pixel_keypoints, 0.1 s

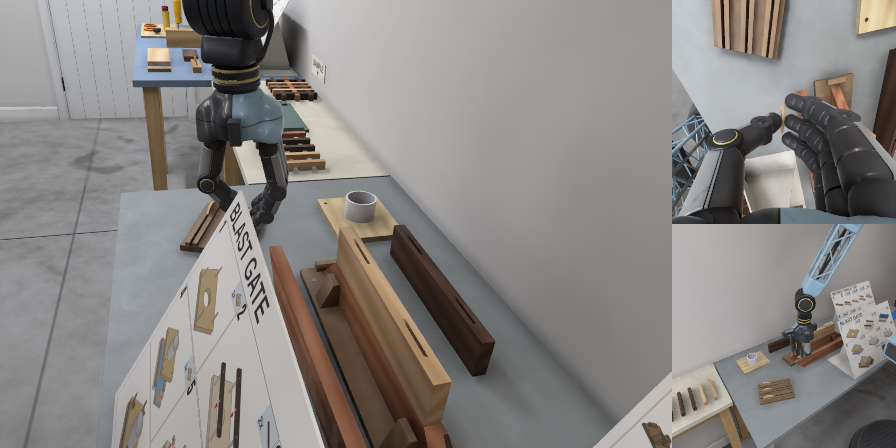R -126 -24 748, 0 86 51, 100 -2 4, 1, tips 0 -15 176, 30 10 178, 0 10 178, -30 8 178. Camera 1305, 8 -86 -50

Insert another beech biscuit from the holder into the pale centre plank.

R428365440428488445440488446t500501500i500500500m500499500r500500500
